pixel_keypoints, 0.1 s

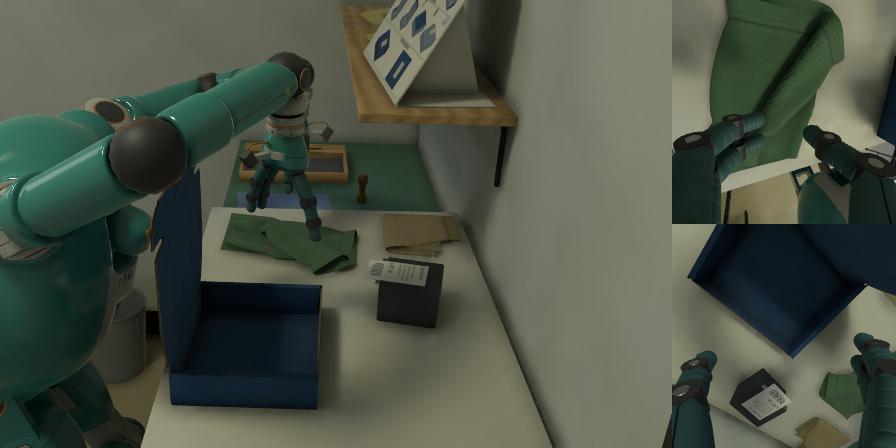R -85 -12 1244, -4 90 43, -69 -34 64, 126, tips 0 -75 146, 12 74 147, -12 74 147. L -97 -85 1633, -7 98 17, -11 16 -98, 36, tips 0 27 145, 12 -26 146, -12 -26 147. Base. Camera 765, 4 -90 -43

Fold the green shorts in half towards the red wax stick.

R449385500 L462368485454455487462448491t500501500i500499500m500499500
